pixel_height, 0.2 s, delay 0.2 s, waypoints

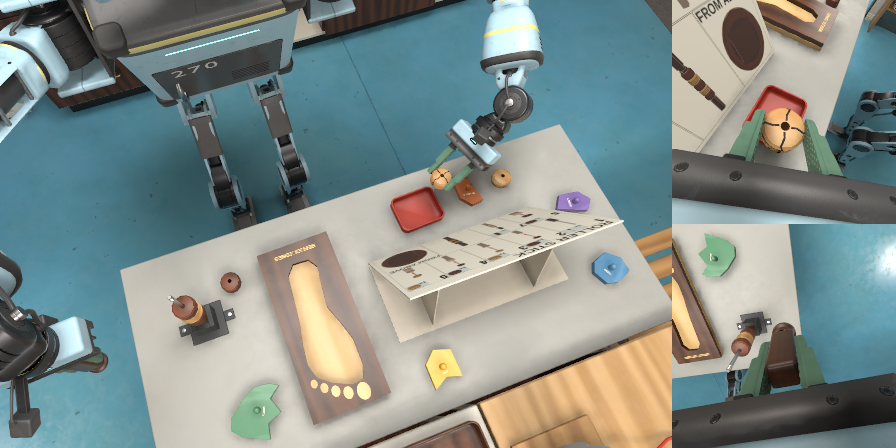R -372 713 67, 0 100 1, -91 0 -41, 25. L 235 936 481, -61 65 -46, -60 0 80, 43. Base. Camera 1052, 0 93 37, 100 0 0

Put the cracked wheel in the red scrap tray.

R082359339500500500490 L434183103500500500482 B500500500
